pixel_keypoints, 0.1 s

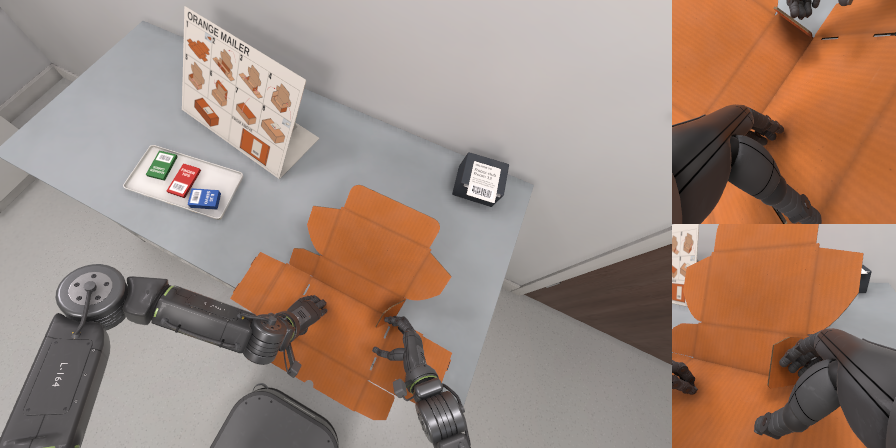R 109 254 747, -65 -3 76, 46 -81 36, 59, tips 12 3 105, 17 74 106, 3 75 105, -11 76 102, -22 74 92. L -67 243 801, -7 43 90, -74 59 -33, 81, tips 13 11 103, 18 -89 104, 3 -90 105, -11 -90 102, -24 -88 86. Base. Camera 851, 2 -39 -92

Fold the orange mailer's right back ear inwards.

R584669527534670524547624523t500500500i500500500m500500500r500500500l499503499 L473633512456668507487627510t500499500i500500500m502501501l500500500 B500500500
